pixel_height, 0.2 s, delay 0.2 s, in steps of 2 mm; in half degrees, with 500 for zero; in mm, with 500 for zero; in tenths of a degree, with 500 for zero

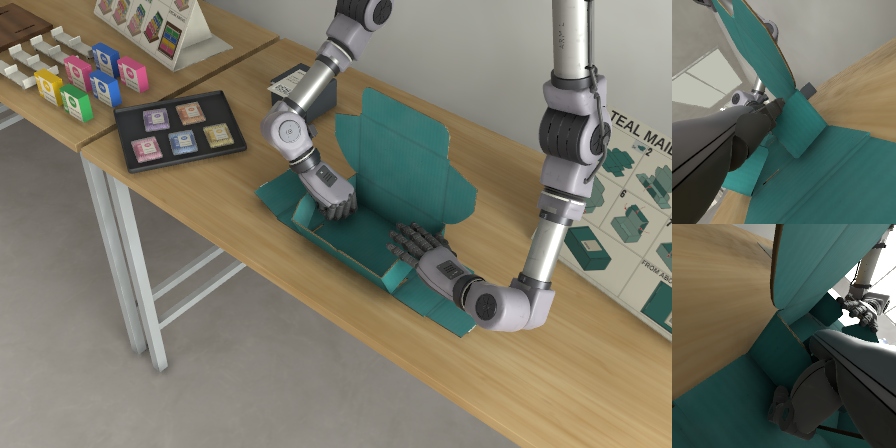R 2 1098 1234, 0 100 0, 88 0 -48, 0, tips 21 35 105, 21 47 106, 5 45 63, -12 43 56, -28 40 51. L 170 1084 1048, -36 82 44, 43 57 -70, 29, tips 55 -104 74, 30 -144 97, 5 -154 102, -20 -145 98, -45 -125 82. Base. Camera 1915, 0 67 74, 100 0 0

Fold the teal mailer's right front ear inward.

R335220404499500500500t497511497i499492496m500499500r500500500l500500500 L425277407500500499501t501500500m500500499r500501500l501503503 B500500500
